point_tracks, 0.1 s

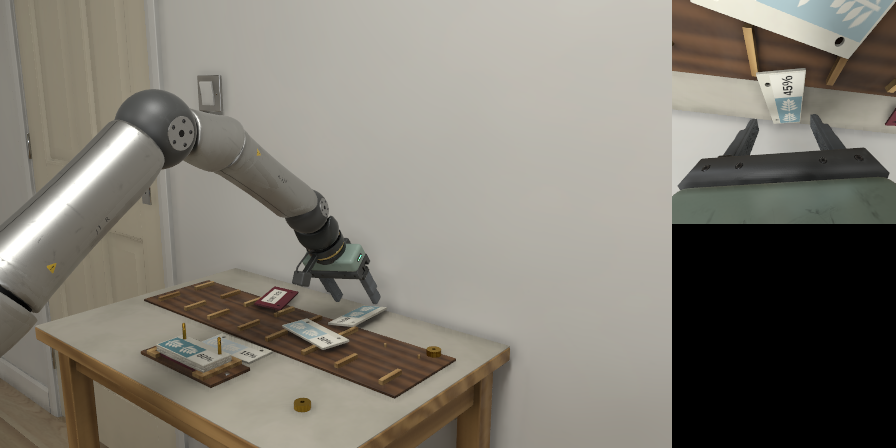R 38 137 1251, 40 71 58, -83 2 56, 75. Base. Camera 466, -1 -97 -22
0: (329.3, 251.2, 1.182)
1: (375.9, 295.4, 1.225)
2: (334.1, 293.2, 1.277)
base: (0.000, 0.000, 0.000)

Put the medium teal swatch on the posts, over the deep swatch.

0: (330.1, 255.0, 1.186)
1: (376.5, 299.0, 1.229)
2: (334.8, 296.6, 1.282)
